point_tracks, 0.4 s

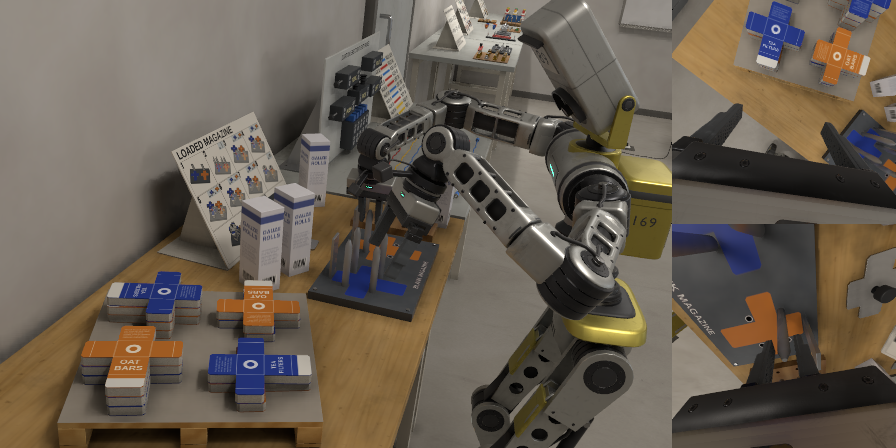R 83 -17 1682, -1 78 62, -95 -19 23, 27. L 81 50 1155, -45 84 30, -17 -41 90, 110. Base. Camera 771, 9 -91 -40
0: (371.1, 175.7, 1.607)
1: (378.3, 218.1, 1.676)
2: (359.7, 214.4, 1.687)
10: (418.1, 192.0, 1.118)
11: (375.0, 236.3, 1.213)
12: (392.8, 271.4, 1.096)
base: (0.000, 0.000, 0.000)

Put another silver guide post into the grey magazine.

0: (381.7, 150.6, 1.631)
1: (390.2, 195.5, 1.692)
2: (368.8, 190.7, 1.709)
10: (418.1, 192.0, 1.118)
11: (375.0, 236.3, 1.213)
12: (392.9, 271.3, 1.096)
